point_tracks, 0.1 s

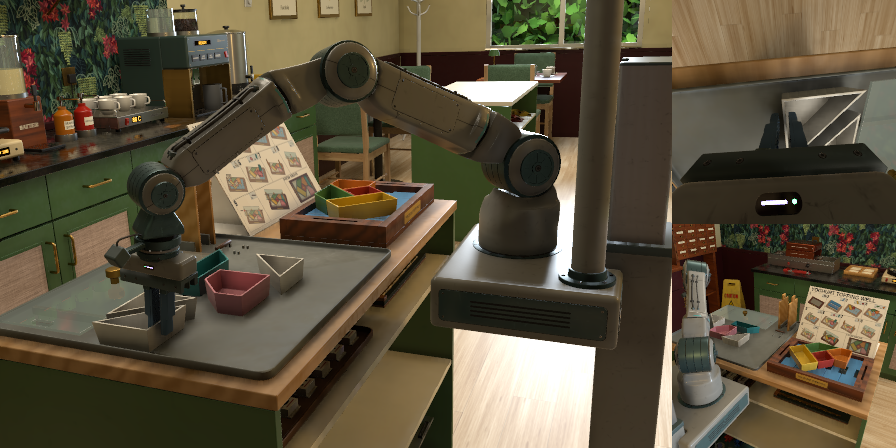R -278 160 1117, -5 95 31, -93 -16 34, 13. Base. Camera 493, -4 -96 -28
0: (157.0, 253.1, 1.079)
1: (168.1, 326.1, 1.111)
2: (150.6, 321.7, 1.123)
base: (0.000, 0.000, 0.000)

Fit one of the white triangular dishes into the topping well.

0: (156.8, 252.7, 1.079)
1: (164.5, 324.9, 1.113)
2: (153.9, 322.2, 1.120)
